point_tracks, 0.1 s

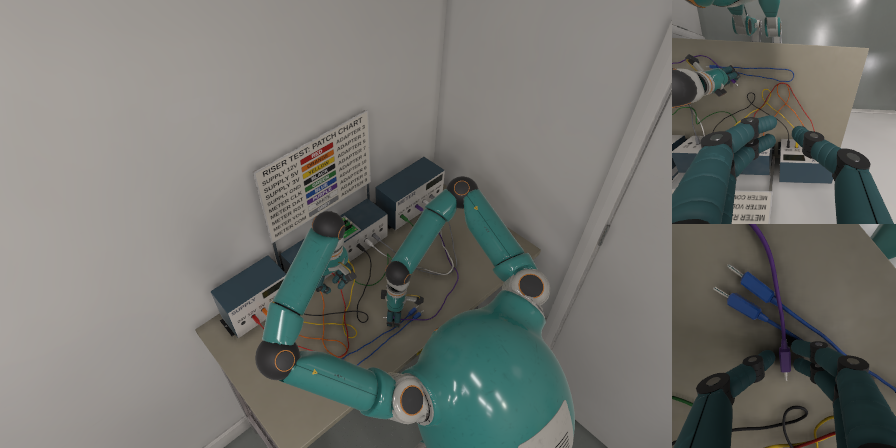R 188 298 1664, 4 67 74, -19 73 -65, 18, tips 0 -18 146, 12 16 145, -12 18 147. L -8 158 1330, 4 64 76, -78 49 -38, 16, tips 0 17 145, 12 -16 146, -12 -17 147. Base. Camera 2305, -8 -67 -74
0: (395.2, 294.6, 1.574)
1: (394.2, 310.7, 1.676)
2: (392.8, 320.8, 1.651)
3: (0.000, -0.018, 0.146)
4: (0.012, 0.016, 0.145)
5: (-0.012, 0.018, 0.147)
10: (329.8, 256.6, 1.238)
11: (326.3, 288.1, 1.323)
12: (337.3, 280.5, 1.337)
13: (0.000, 0.017, 0.145)
14: (0.012, -0.016, 0.146)
15: (-0.012, -0.017, 0.147)
base: (0.000, 0.000, 0.000)

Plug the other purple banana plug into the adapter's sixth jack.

0: (395.1, 295.0, 1.577)
1: (394.1, 311.8, 1.676)
2: (392.9, 320.2, 1.656)
3: (0.000, -0.014, 0.146)
4: (0.012, 0.015, 0.147)
5: (-0.012, 0.012, 0.147)
10: (329.7, 256.5, 1.238)
11: (326.2, 288.0, 1.323)
12: (337.3, 280.4, 1.337)
13: (0.000, 0.017, 0.146)
15: (-0.012, -0.016, 0.146)
